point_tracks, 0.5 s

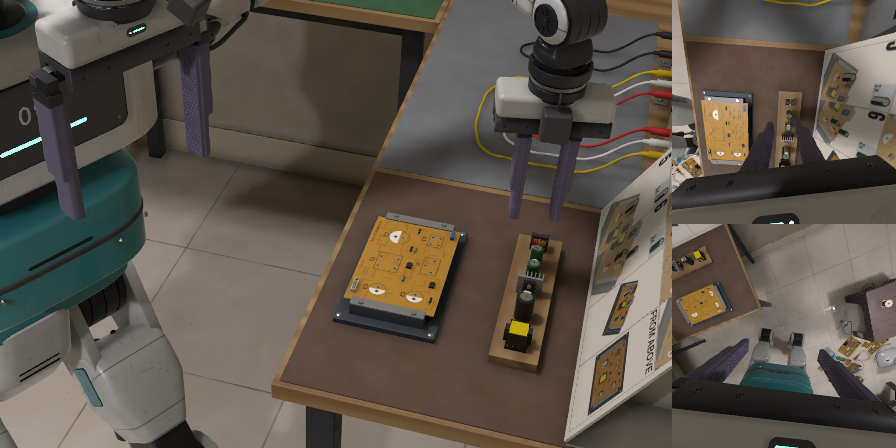R -180 -48 953, -2 78 63, -71 43 -55, 128. L 241 -20 1273, -3 78 62, 100 7 -4, 37. Base. Camera 877, 2 -78 -62
0: (122.1, 52.7, 0.878)
1: (200.6, 138.4, 0.994)
2: (66.3, 203.8, 0.912)
10: (549.2, 122.6, 1.198)
11: (557.9, 207.6, 1.272)
12: (510.3, 204.6, 1.274)
base: (0.000, 0.000, 0.000)

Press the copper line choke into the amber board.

0: (122.3, 52.6, 0.878)
1: (200.7, 138.5, 0.994)
2: (66.3, 203.7, 0.912)
10: (556.5, 140.4, 1.249)
11: (565.1, 224.1, 1.318)
12: (519.7, 215.6, 1.329)
